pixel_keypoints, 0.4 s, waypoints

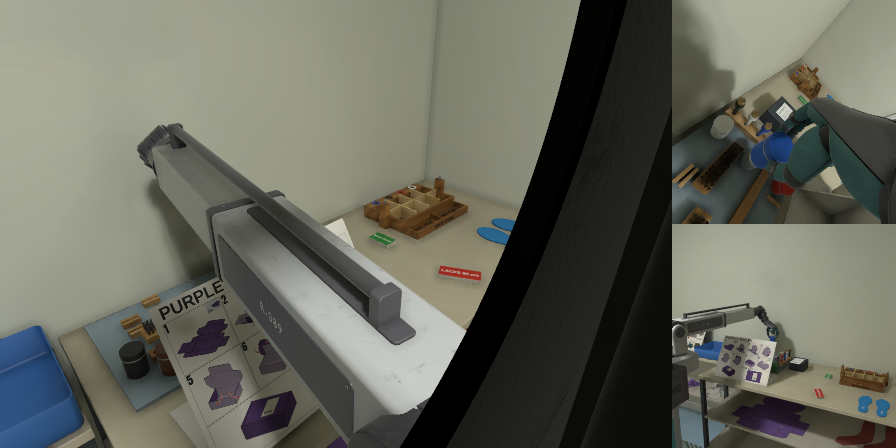R -265 -10 999, 3 89 45, 64 -36 68, 40, tips 15 18 122, 24 73 123, 7 73 123, -8 28 65, -17 31 56. Base. Camera 675, -2 -89 -46

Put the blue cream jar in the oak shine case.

R378418501377497506393486495t501515497i499492499m500492498r500500499l500500501 B503458500
